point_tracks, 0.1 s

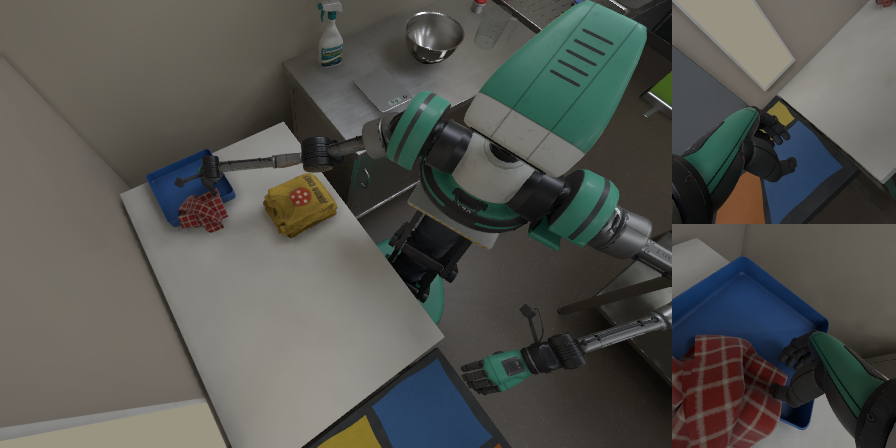R -462 -130 1212, -4 56 83, -55 -70 45, 36, tips 15 21 124, 21 73 125, 4 72 125, -12 73 122, -27 75 109. L 354 374 847, -29 48 83, 91 -13 39, 29, tips 15 -25 124, 21 -68 126, 4 -69 125, -13 -69 122, -27 -70 109. Base. Camera 1916, 5 -43 -90
0: (200.6, 164.9, 1.113)
1: (213.2, 192.9, 1.199)
2: (207.4, 183.0, 1.224)
3: (0.015, 0.021, 0.124)
4: (0.021, 0.073, 0.125)
5: (0.004, 0.072, 0.125)
6: (-0.012, 0.073, 0.122)
7: (-0.027, 0.075, 0.109)
10: (505.1, 361.1, 0.748)
11: (478.7, 364.5, 0.857)
12: (464.7, 370.3, 0.838)
13: (0.015, -0.025, 0.124)
14: (0.021, -0.068, 0.126)
15: (0.004, -0.069, 0.125)
16: (-0.013, -0.069, 0.122)
17: (-0.027, -0.070, 0.109)
base: (0.000, 0.000, 0.000)

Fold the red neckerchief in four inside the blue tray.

0: (200.7, 165.2, 1.114)
1: (213.2, 193.1, 1.200)
2: (207.5, 183.2, 1.226)
5: (0.004, 0.073, 0.126)
10: (505.1, 361.2, 0.748)
11: (478.8, 364.6, 0.857)
12: (464.7, 370.4, 0.838)
13: (0.015, -0.024, 0.124)
15: (0.004, -0.069, 0.126)
16: (-0.013, -0.068, 0.122)
base: (0.000, 0.000, 0.001)
